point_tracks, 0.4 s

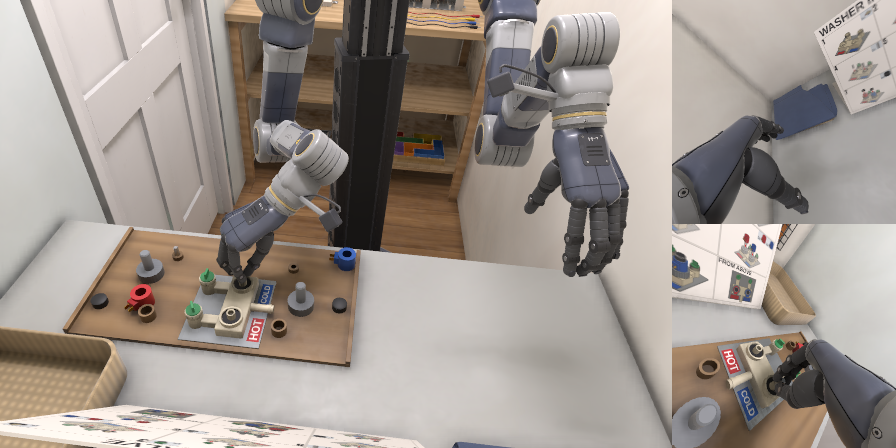R -157 81 786, -21 74 64, -85 19 -50, 0, tips 14 40 124, 24 53 126, 6 54 125, -10 42 59, -22 41 53. L 282 14 602, -5 75 65, -14 -65 74, 96, tips 15 12 123, 21 -106 124, 4 -106 125, -13 -107 122, -28 -104 102. Base. Camera 657, 4 -74 -67
0: (249.7, 217.7, 0.709)
1: (248.8, 269.1, 0.791)
2: (237.7, 271.9, 0.781)
3: (0.014, 0.040, 0.124)
4: (0.024, 0.053, 0.126)
5: (0.006, 0.054, 0.125)
6: (-0.010, 0.042, 0.059)
7: (-0.022, 0.041, 0.053)
10: (588.7, 155.6, 0.523)
11: (530.5, 205.8, 0.645)
12: (574.5, 265.6, 0.559)
13: (0.015, 0.012, 0.123)
14: (0.021, -0.106, 0.124)
15: (0.004, -0.106, 0.125)
16: (-0.013, -0.107, 0.122)
17: (-0.028, -0.104, 0.102)
base: (0.000, 0.000, 0.000)

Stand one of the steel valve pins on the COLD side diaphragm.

0: (249.7, 217.7, 0.709)
1: (250.0, 268.8, 0.792)
2: (236.5, 272.2, 0.779)
3: (0.015, 0.036, 0.124)
4: (0.025, 0.060, 0.126)
5: (0.006, 0.060, 0.125)
6: (-0.010, 0.040, 0.062)
7: (-0.021, 0.040, 0.056)
10: (588.8, 155.6, 0.523)
11: (530.6, 205.8, 0.645)
12: (574.5, 265.6, 0.559)
